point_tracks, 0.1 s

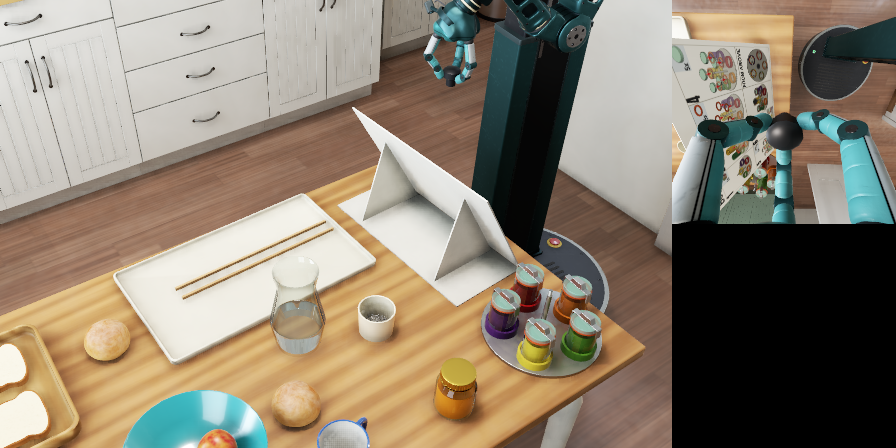R 256 -335 1657, 0 76 65, 100 -5 7, 33, tips 0 -24 151, 22 13 151, -21 12 151. Base. Camera 1155, 0 -76 -65
0: (456.6, 20.7, 1.579)
1: (439.0, 71.9, 1.655)
2: (462.4, 71.0, 1.659)
3: (0.000, -0.024, 0.151)
4: (0.022, 0.013, 0.151)
5: (-0.021, 0.012, 0.151)
base: (0.000, 0.000, 0.000)

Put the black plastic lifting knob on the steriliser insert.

0: (456.1, 20.8, 1.579)
1: (441.8, 71.9, 1.656)
2: (458.7, 71.1, 1.658)
3: (0.000, 0.003, 0.137)
4: (-0.012, -0.006, 0.128)
5: (0.014, -0.006, 0.127)
base: (0.046, -0.002, -0.107)
